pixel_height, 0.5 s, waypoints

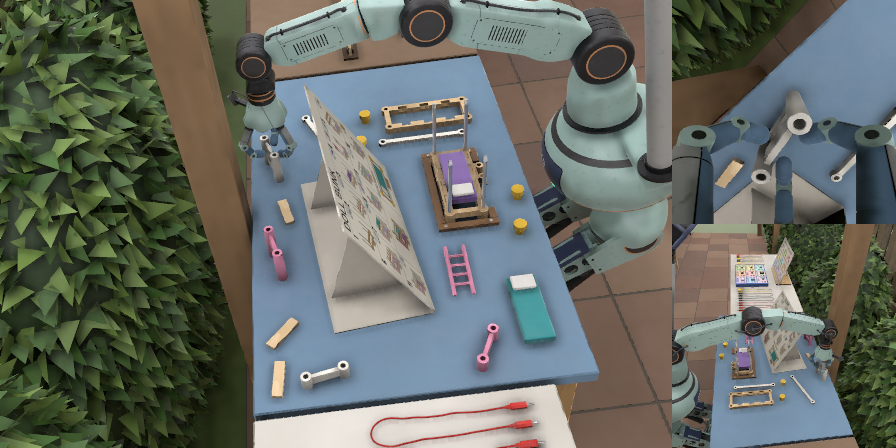R -251 1110 1327, 0 100 0, 92 0 40, 34, tips 0 -25 133, 22 12 132, -22 13 132. Base. Camera 1164, -7 71 70, 100 10 0

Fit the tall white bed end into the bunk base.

R272152054500500500491t500504500i496498500m504498500 B500500500
